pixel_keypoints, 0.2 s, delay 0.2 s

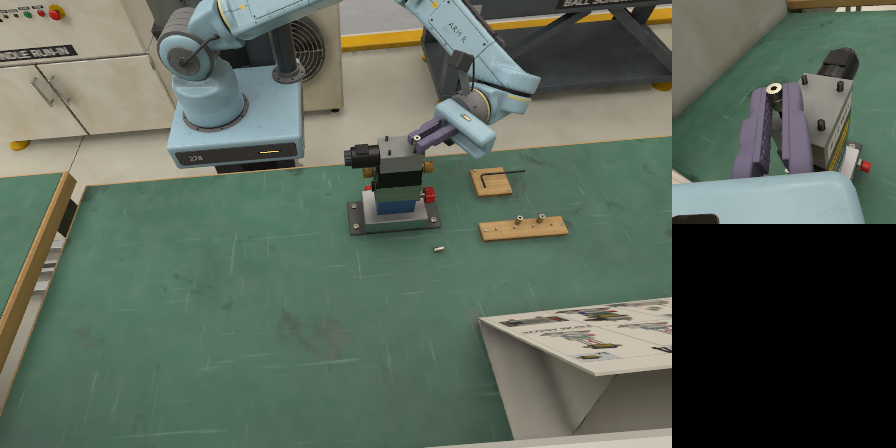R 127 -132 608, -83 49 -26, -55 -67 49, 9. Base. Camera 654, -5 -56 -83

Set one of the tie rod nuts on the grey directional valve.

R636331511585384515575373507 B500500500
